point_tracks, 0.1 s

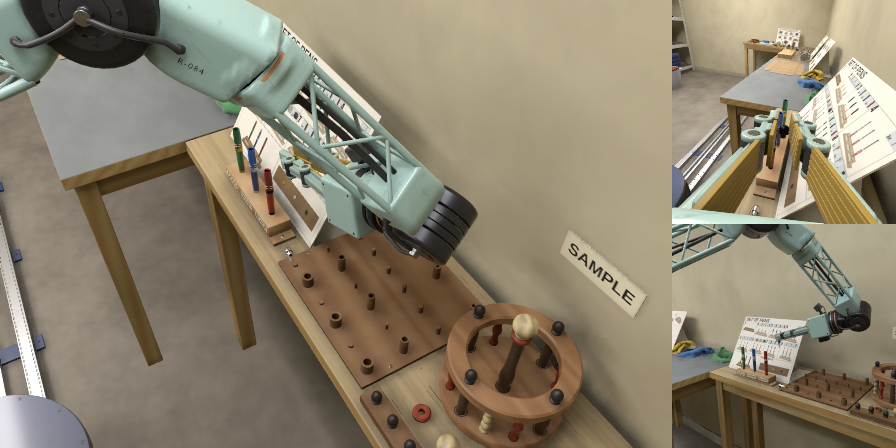R -68 -113 1043, -59 -33 74, 79 -41 45, 17. Camera 869, 0 -71 -71
0: (336.5, 176.7, 0.954)
1: (287.0, 161.6, 1.034)
2: (304.3, 153.9, 1.051)

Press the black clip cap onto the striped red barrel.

0: (316.5, 183.2, 0.999)
1: (270.1, 154.4, 1.065)
2: (279.3, 150.0, 1.074)
